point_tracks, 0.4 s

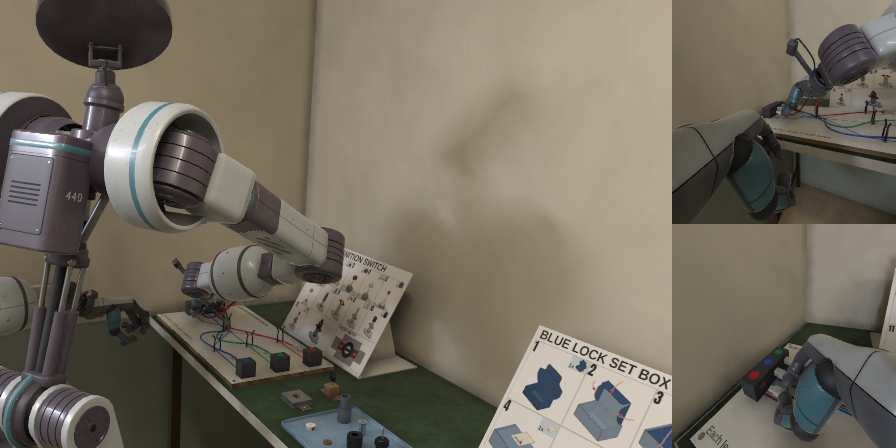R -409 274 2099, -43 69 58, 68 -17 71, 1, tips 24 43 134, 27 71 137, 9 56 78. L -547 318 1907, 52 84 18, -33 39 -86, 10, tips 24 -37 134, 26 -79 136, 9 -54 93. Base. Camera 1481, 6 -98 -17
0: (214.7, 287.2, 2.030)
1: (199.0, 313.0, 2.091)
2: (204.5, 311.3, 2.106)
3: (0.024, 0.043, 0.134)
4: (0.027, 0.071, 0.137)
5: (0.009, 0.056, 0.078)
10: (114.2, 302.0, 1.885)
11: (135.8, 339.9, 1.894)
12: (141.9, 334.2, 1.920)
13: (0.024, -0.037, 0.134)
14: (0.026, -0.079, 0.136)
15: (0.009, -0.054, 0.093)
base: (0.000, 0.000, 0.000)

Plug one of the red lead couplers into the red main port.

0: (214.3, 287.2, 2.030)
1: (198.9, 313.1, 2.092)
2: (204.3, 311.4, 2.106)
3: (0.025, 0.053, 0.129)
4: (0.029, 0.060, 0.131)
10: (114.2, 302.1, 1.885)
11: (135.8, 340.0, 1.894)
12: (141.9, 334.3, 1.920)
13: (0.023, -0.037, 0.133)
14: (0.026, -0.079, 0.135)
